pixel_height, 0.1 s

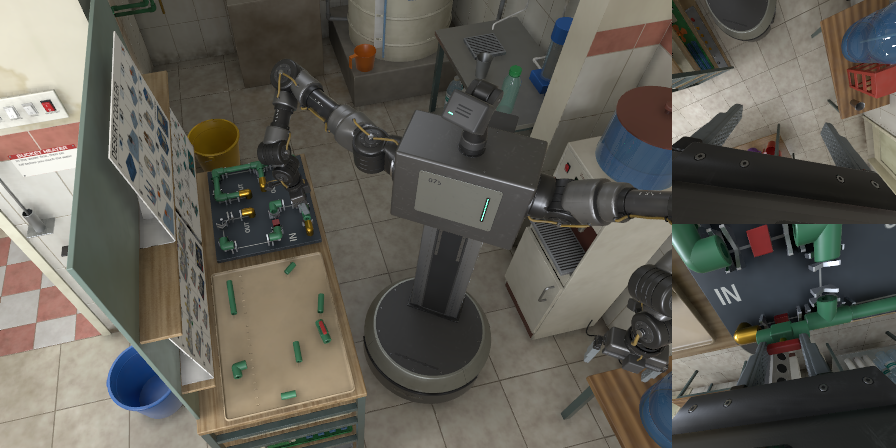R -159 1453 1136, 20 98 4, -22 0 98, 43. L 583 1151 430, 0 100 0, 92 0 -38, 110. Camera 1549, -3 81 59, 100 3 0

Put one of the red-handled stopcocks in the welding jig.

R304207083500500500488 L616365399
